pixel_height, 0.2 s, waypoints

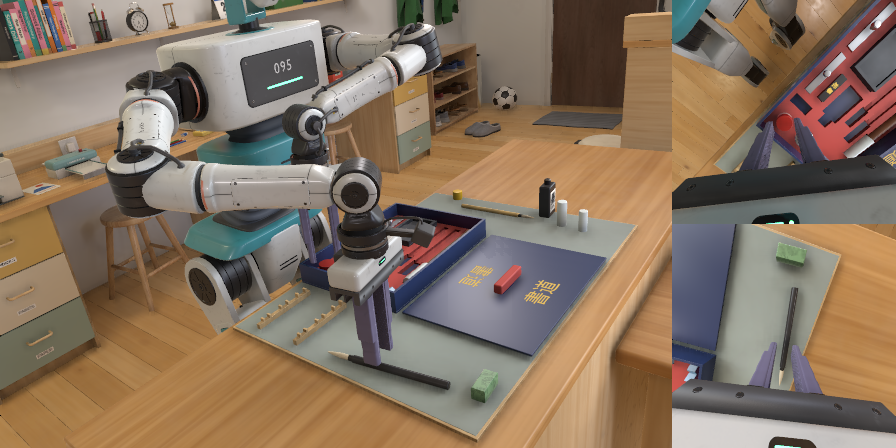R -7 511 681, 0 100 0, -53 0 -85, 28. L -89 490 972, 0 100 0, 98 0 20, 38. Base. Camera 554, -6 41 91, 99 14 0

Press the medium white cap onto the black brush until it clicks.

R377347044500501500500 L324252064500407500500 B500500500
